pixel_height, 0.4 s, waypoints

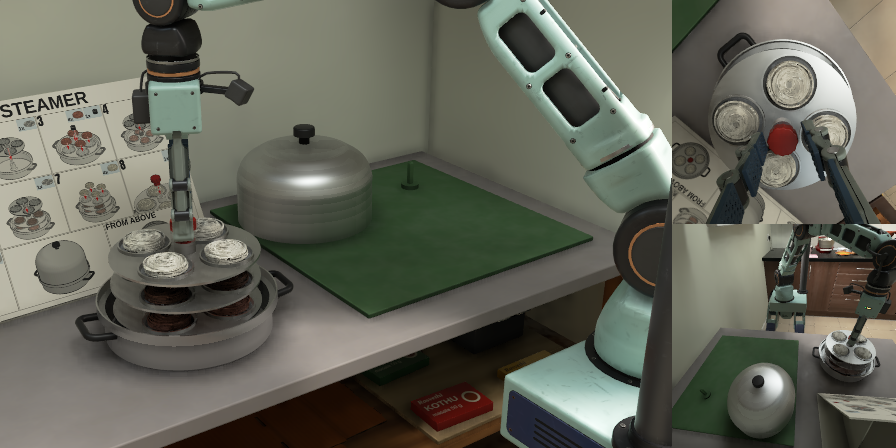R -195 469 1115, 0 100 -1, 15 -1 -99, 44. Base. Camera 636, 0 40 92, 100 0 0

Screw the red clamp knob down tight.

R182215167501406501500 B500500500
